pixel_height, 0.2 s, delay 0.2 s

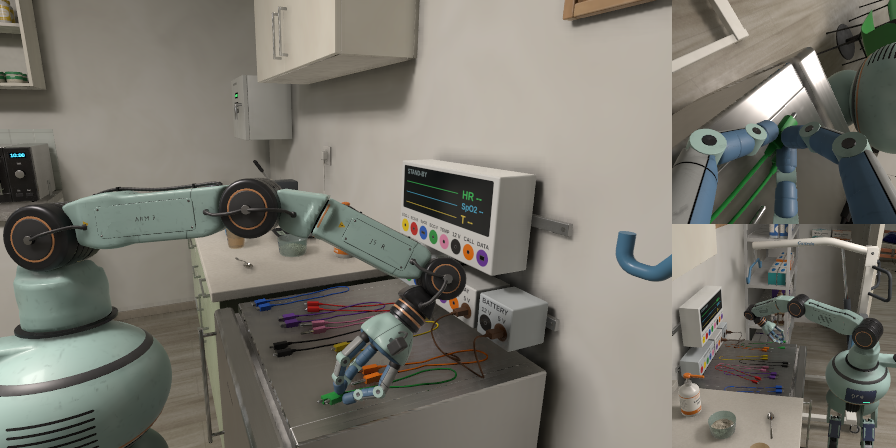R 11 441 616, -67 68 -29, -65 -37 66, 7, tips 0 -14 146, 6 3 142, -10 8 146. Base. Camera 483, 0 24 97, 100 0 0

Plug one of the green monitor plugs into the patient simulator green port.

R342385049500500500493t500503499i503501501m502494498
